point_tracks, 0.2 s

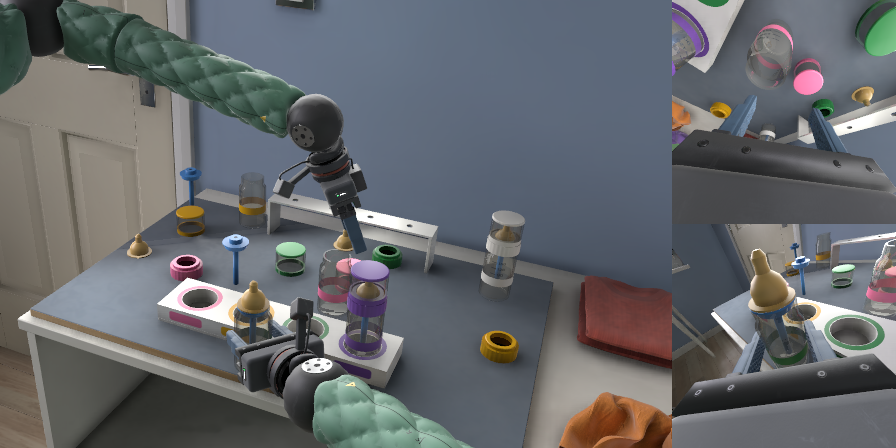R -121 162 990, -48 -22 85, 87 -17 46, 54. L 29 16 1135, 30 82 49, -19 -46 87, 74. Base. Camera 675, 6 -89 -45
0: (287.5, 365.8, 0.888)
1: (228.8, 339.4, 0.973)
2: (275.9, 327.1, 1.007)
10: (331.1, 171.5, 1.075)
11: (346.5, 219.8, 1.176)
12: (358.7, 245.9, 1.094)
base: (0.000, 0.000, 0.000)

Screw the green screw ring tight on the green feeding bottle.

0: (287.7, 365.9, 0.888)
1: (230.6, 339.1, 0.974)
2: (274.5, 327.6, 1.006)
10: (345.2, 178.4, 1.097)
11: (350.5, 219.8, 1.207)
12: (380.9, 242.8, 1.137)
